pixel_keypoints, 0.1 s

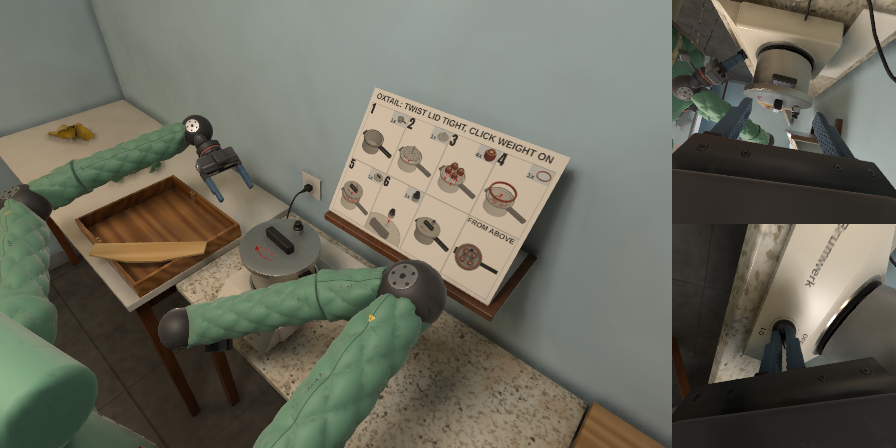R -234 263 1023, 47 19 86, -9 -96 26, 7. L -287 -94 1124, 54 84 -7, 74 -44 51, 85. Camera 1716, 1 -75 -66

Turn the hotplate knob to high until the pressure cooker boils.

R375652501409656502409644500 L377397500
